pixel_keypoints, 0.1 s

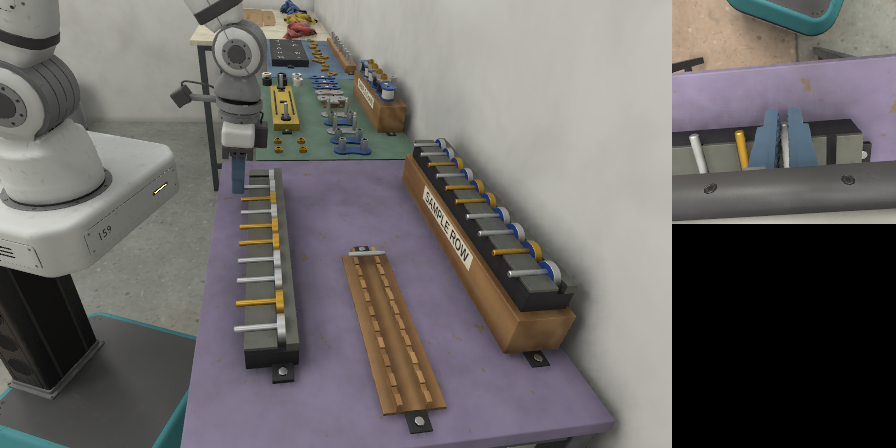R -170 -69 717, -15 82 55, -16 -57 81, 7. Camera 404, 7 -82 -57

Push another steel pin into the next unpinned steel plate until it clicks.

R409340502408444506408435498
